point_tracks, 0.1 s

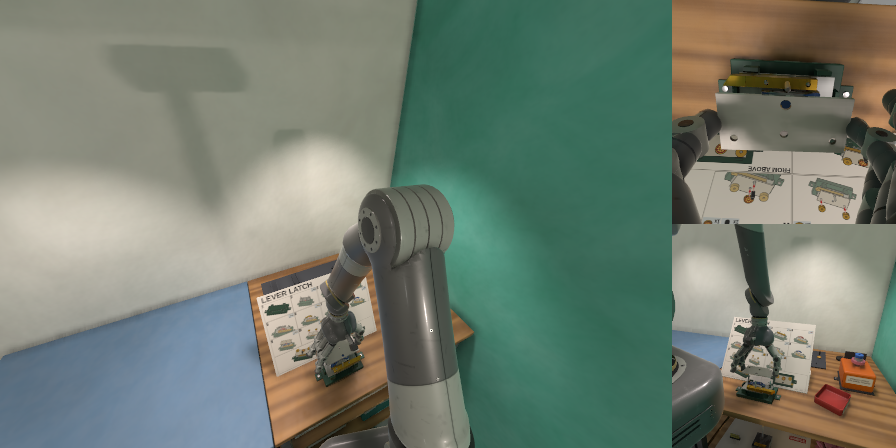R 15 431 778, 4 86 50, -91 24 -34, 114, tips 0 -69 176, 30 94 176, 0 68 179, -30 103 174. Base. Camera 905, 0 -83 -56
0: (338.2, 325.0, 0.718)
1: (356.2, 339.1, 0.801)
2: (321.4, 355.4, 0.755)
3: (0.000, -0.069, 0.176)
4: (0.030, 0.094, 0.176)
5: (0.000, 0.068, 0.179)
6: (-0.030, 0.103, 0.174)
base: (0.000, 0.000, 0.000)

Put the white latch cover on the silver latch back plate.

0: (338.3, 330.7, 0.725)
1: (354.2, 344.9, 0.806)
2: (323.5, 359.6, 0.765)
3: (0.000, -0.048, 0.177)
5: (0.000, 0.035, 0.178)
6: (-0.030, 0.109, 0.170)
